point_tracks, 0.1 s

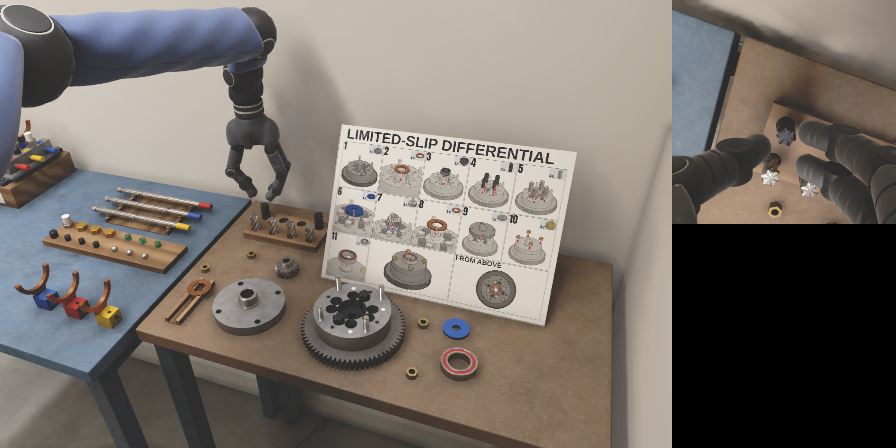R -164 -77 1239, 6 82 57, 99 2 -12, 20, tips 0 -22 176, 15 20 178, -15 21 178. Base. Camera 1524, -6 -82 -57
0: (252.9, 138.5, 1.171)
1: (251.7, 187.8, 1.241)
2: (269.5, 187.9, 1.236)
3: (0.000, -0.022, 0.176)
4: (0.015, 0.020, 0.178)
5: (-0.015, 0.021, 0.178)
base: (0.000, 0.000, 0.000)

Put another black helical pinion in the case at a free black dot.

0: (253.4, 140.8, 1.173)
1: (252.0, 189.8, 1.244)
2: (269.8, 190.0, 1.239)
4: (0.015, 0.021, 0.178)
5: (-0.015, 0.020, 0.178)
